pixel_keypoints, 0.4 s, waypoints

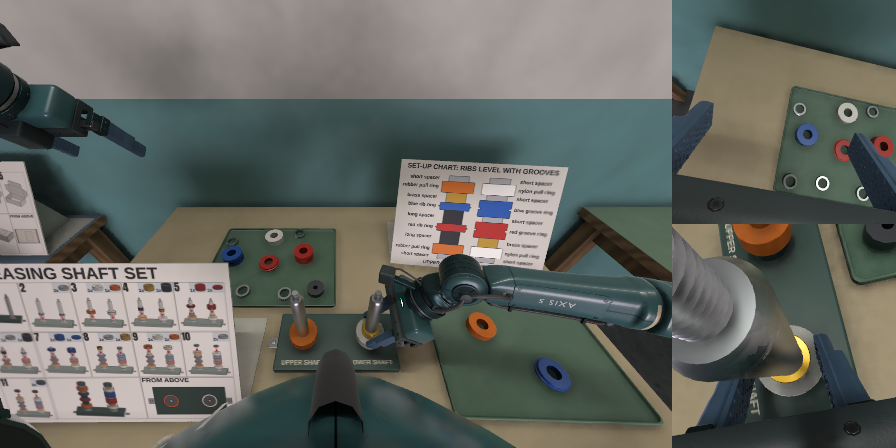R 73 213 464, -59 61 53, 0 -66 75, 48. L -409 -133 400, 0 19 98, 100 0 0, 110. Base. Head 0 41. Camera 1362, 0 -75 -66

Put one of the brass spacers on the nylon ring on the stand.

R588594414540666416535610435 L172313500305388499232386500 B500500500
